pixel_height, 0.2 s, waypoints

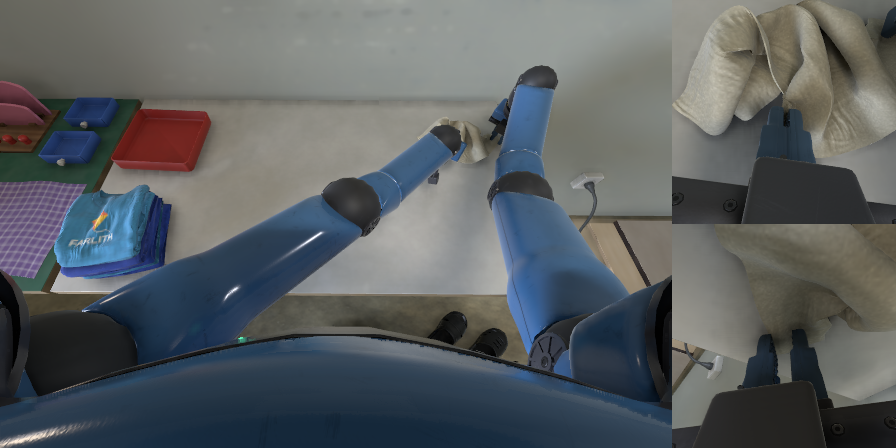R 496 617 628, 18 95 24, -74 -3 67, 16. L 328 614 582, 40 70 59, 83 0 -55, 3. Base. Camera 634, 0 88 47, 100 0 0

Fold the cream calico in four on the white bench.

R495138008499500500492 L446147016499500501503 B500500500
